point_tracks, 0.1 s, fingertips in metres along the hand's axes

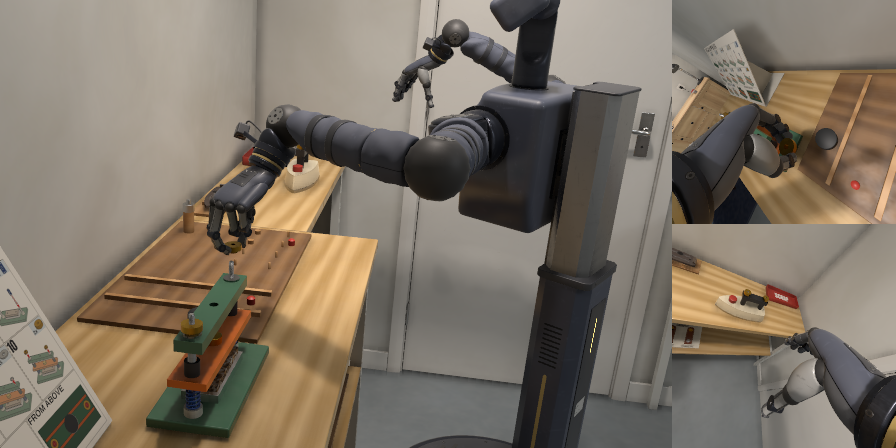R 219 -350 2044, -6 94 33, -77 -25 58, 96, tips 15 -12 123, 21 106 124, 4 106 125, -13 107 122, -28 104 102. L -178 33 1234, -6 94 34, 70 -20 68, 21, tips 16 -27 124, 24 -62 125, 6 -64 125, -10 -43 56, -22 -42 50. Base. Camera 621, 6 -94 -33
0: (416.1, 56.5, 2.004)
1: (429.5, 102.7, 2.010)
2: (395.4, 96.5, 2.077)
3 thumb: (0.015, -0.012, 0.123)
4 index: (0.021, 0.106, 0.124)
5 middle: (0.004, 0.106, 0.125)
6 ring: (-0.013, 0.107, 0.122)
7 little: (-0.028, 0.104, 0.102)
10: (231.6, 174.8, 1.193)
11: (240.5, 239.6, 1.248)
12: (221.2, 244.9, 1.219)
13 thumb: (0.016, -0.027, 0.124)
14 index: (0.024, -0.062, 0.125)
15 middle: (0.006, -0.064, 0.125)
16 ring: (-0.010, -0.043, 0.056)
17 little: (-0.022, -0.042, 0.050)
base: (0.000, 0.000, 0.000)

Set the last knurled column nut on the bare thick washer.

10: (231.4, 169.2, 1.168)
11: (236.4, 236.3, 1.219)
12: (225.5, 240.3, 1.198)
13 thumb: (0.017, -0.047, 0.118)
14 index: (0.022, -0.053, 0.122)
15 middle: (0.006, -0.054, 0.121)
17 little: (-0.021, -0.041, 0.051)
